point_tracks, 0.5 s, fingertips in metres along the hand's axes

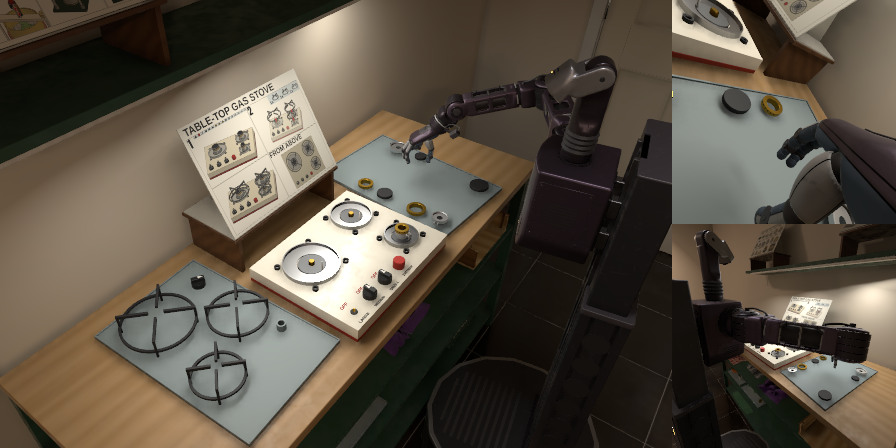R 257 -201 1807, 0 78 63, -100 -2 3, 49, tips 12 8 104, 20 70 105, 5 70 106, -9 34 55, -18 33 50. Base. Camera 1873, 0 -77 -64
0: (420.8, 124.6, 1.732)
1: (428.3, 158.8, 1.806)
2: (406.1, 158.3, 1.808)
3 thumb: (0.012, 0.008, 0.104)
4 index: (0.020, 0.070, 0.105)
5 middle: (0.005, 0.070, 0.106)
6 ring: (-0.009, 0.034, 0.055)
7 little: (-0.018, 0.033, 0.050)
base: (0.000, 0.000, 0.000)

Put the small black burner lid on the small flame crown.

0: (424.5, 113.1, 1.825)
1: (431.5, 146.4, 1.898)
2: (410.3, 145.0, 1.904)
5 middle: (0.005, 0.071, 0.106)
7 little: (-0.017, 0.032, 0.050)
